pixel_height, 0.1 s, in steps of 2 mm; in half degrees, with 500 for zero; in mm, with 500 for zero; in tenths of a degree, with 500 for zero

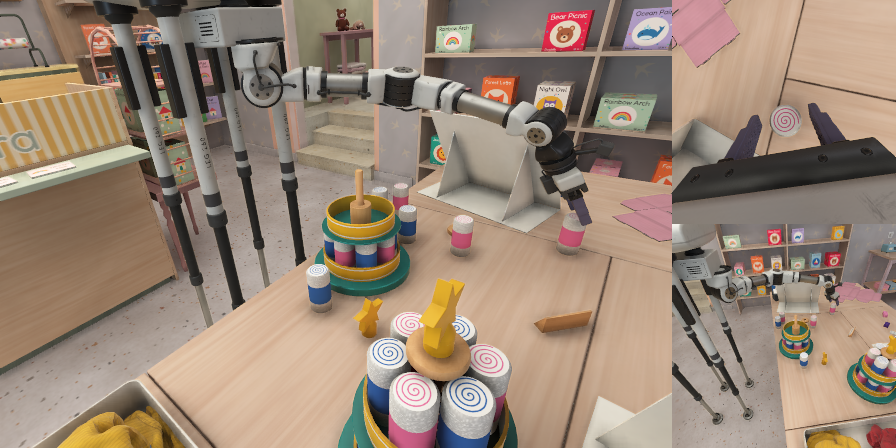R 536 405 724, 48 87 -12, -24 0 -97, 66. Base. Camera 1274, -3 49 87, 100 6 0

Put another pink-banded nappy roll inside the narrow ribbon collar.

R576218425 B500500500
